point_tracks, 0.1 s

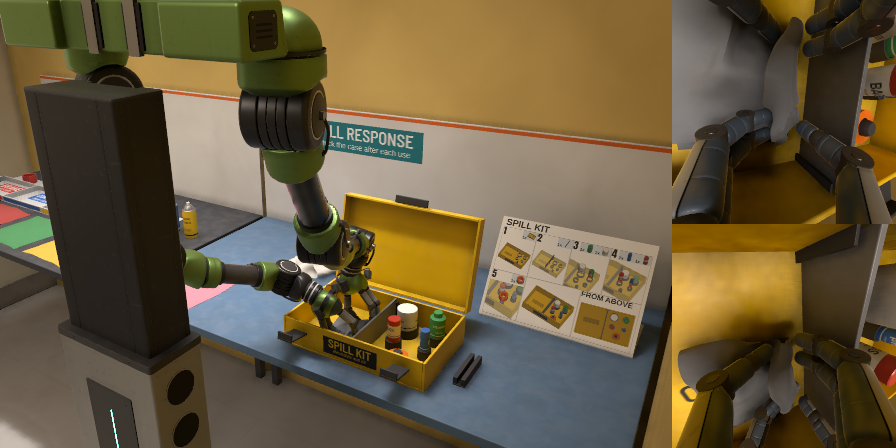R 84 272 1665, 34 94 6, 75 -23 -62, 22, tips 0 -20 145, 12 19 146, -12 19 147. L 31 303 1591, 51 80 32, 75 -23 -62, 26, tips 0 22 146, 12 -21 146, -12 -20 146. Base. Camera 1736, -1 -93 -38
0: (350.4, 280.1, 1.657)
1: (359.1, 320.9, 1.678)
2: (370.7, 319.0, 1.652)
3: (0.000, -0.020, 0.145)
4: (0.012, 0.019, 0.146)
5: (-0.012, 0.019, 0.147)
10: (323.5, 302.5, 1.552)
11: (353.2, 335.2, 1.577)
12: (340.2, 337.1, 1.605)
13: (0.000, 0.022, 0.146)
14: (0.012, -0.021, 0.146)
15: (-0.012, -0.020, 0.146)
base: (0.000, 0.000, 0.000)

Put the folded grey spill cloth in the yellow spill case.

0: (350.3, 279.6, 1.657)
1: (359.1, 320.5, 1.678)
2: (370.6, 318.6, 1.652)
4: (0.012, 0.018, 0.146)
5: (-0.012, 0.018, 0.147)
10: (323.4, 301.7, 1.551)
11: (353.1, 334.4, 1.576)
12: (340.1, 336.3, 1.604)
15: (-0.012, -0.021, 0.147)
